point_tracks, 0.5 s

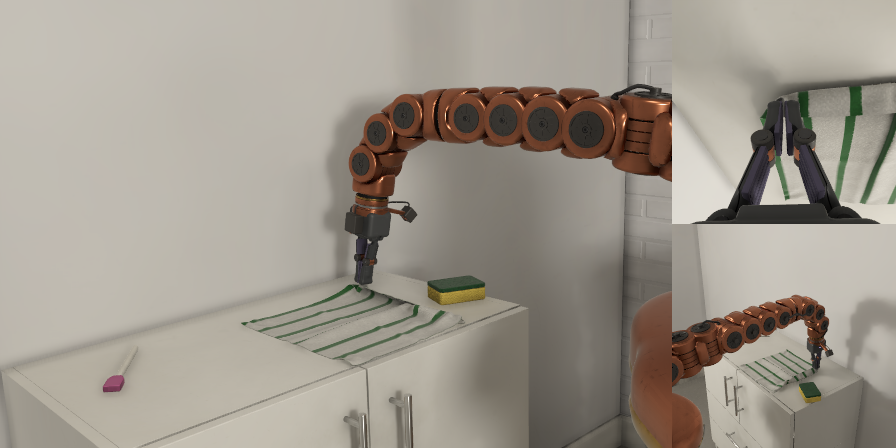R 54 100 1537, -9 97 25, 56 25 -79, 2. Camera 449, -5 -98 -20
0: (369.1, 214.9, 1.508)
1: (359.6, 273.1, 1.546)
2: (366.2, 276.6, 1.529)

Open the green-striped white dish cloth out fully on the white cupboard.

0: (394.2, 223.4, 1.565)
1: (366.7, 277.0, 1.580)
2: (370.1, 279.5, 1.561)
